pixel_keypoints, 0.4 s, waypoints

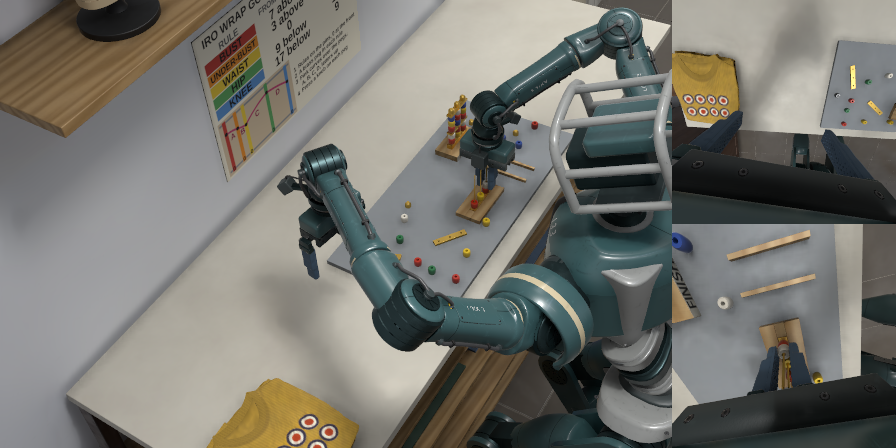R 335 -95 2027, 10 68 72, 83 35 -44, 16. L 1 49 1624, 10 69 72, 68 -58 46, 110. Base. Camera 2289, -10 -69 -72

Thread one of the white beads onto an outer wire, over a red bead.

R649375500638429502658440498 L493469500 B500500500
